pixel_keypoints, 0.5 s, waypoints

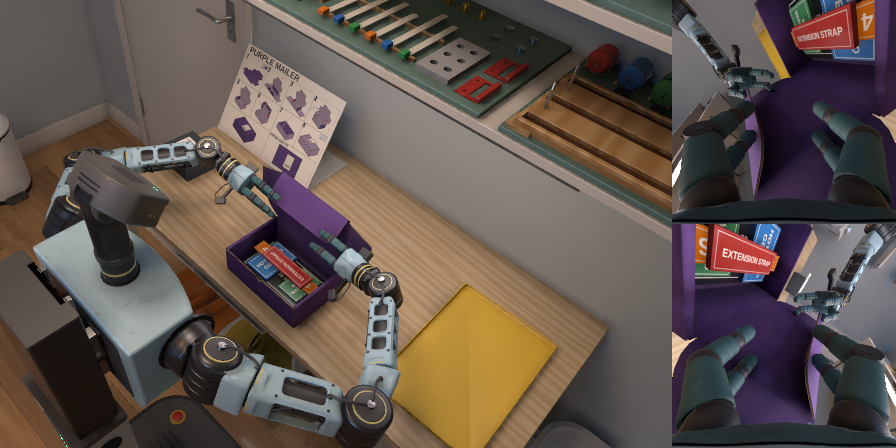R -21 59 1414, -58 -40 71, -50 -52 -70, 59, tips 19 -38 131, 19 38 131, -19 40 131, -19 -40 130. L -161 -48 1498, 77 64 -10, 1 14 99, 60, tips 19 38 131, 19 -38 131, -19 -40 131, -19 41 131. Base. Camera 2031, 8 -68 -73

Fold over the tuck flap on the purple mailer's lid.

R541596473519568477500546472t500500500i500500500m500496500r500501501 L384407515422452518416445513t500500500m500505500r500498500 B500500500
